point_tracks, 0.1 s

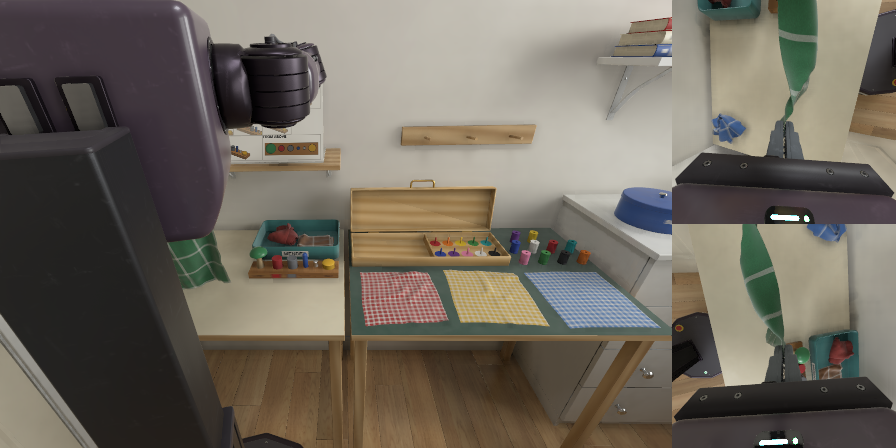R -372 -32 866, -17 67 72, 5 -72 69, 2. L -609 1 877, 16 68 72, 1 73 -69, 2. Base. Camera 1482, -2 -88 -48
0: (196.0, 178.6, 0.780)
1: (201.4, 214.5, 0.859)
2: (204.1, 209.1, 0.874)
10: (90.0, 191.9, 0.790)
11: (119.2, 226.3, 0.869)
12: (122.7, 220.7, 0.884)
base: (0.000, 0.000, 0.000)

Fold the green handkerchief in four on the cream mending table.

0: (192.5, 183.0, 0.780)
1: (199.9, 218.3, 0.861)
2: (202.4, 213.2, 0.874)
10: (86.5, 189.3, 0.790)
11: (116.1, 223.7, 0.870)
12: (119.5, 218.5, 0.884)
